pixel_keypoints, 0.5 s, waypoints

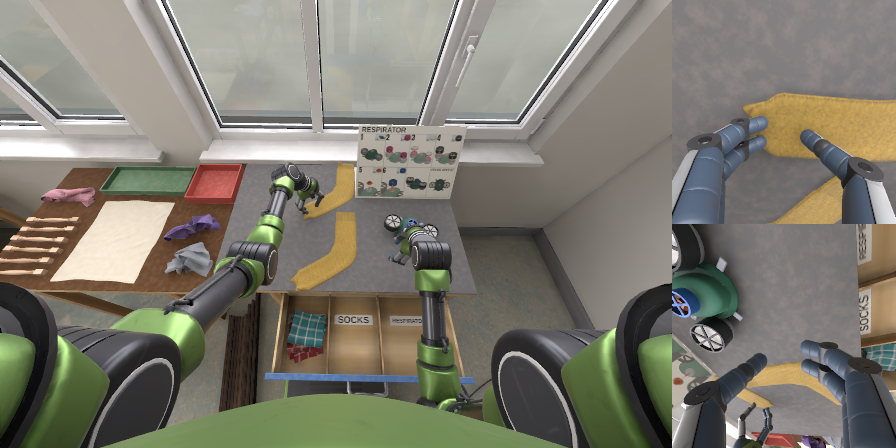R 201 84 801, -20 31 93, -30 88 -36, 36, tips 0 -27 145, 12 26 146, -12 26 146. L -105 -72 1010, 1 54 84, 86 -44 27, 35, tips 0 27 145, 12 -26 146, -12 -26 146. Base. Head 0 57. Camera 1601, 0 -54 -84

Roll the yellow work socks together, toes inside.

R576522500560522502557549498t500500500i500500500m500500500 L471447507481470508467480505t500500500i500499500m500500500 B500500500
